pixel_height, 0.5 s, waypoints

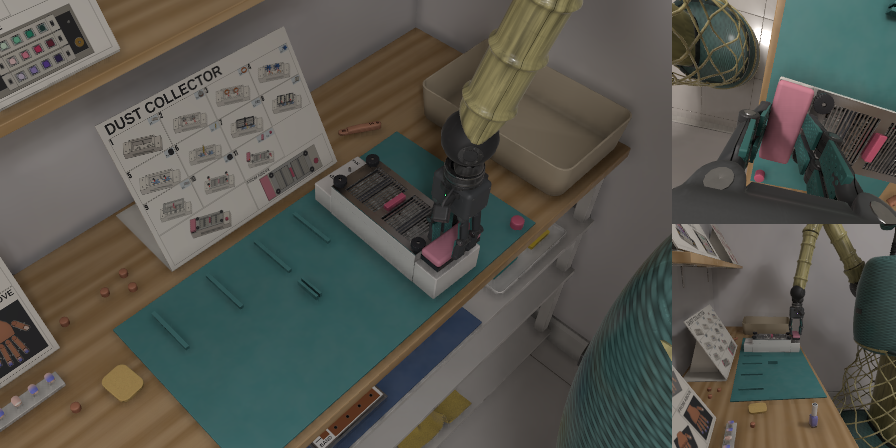R 198 1003 835, 0 100 0, -66 0 75, 43. Base. Camera 1124, 0 76 65, 100 0 0

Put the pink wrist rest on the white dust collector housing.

R451238111500500500490 B500500500
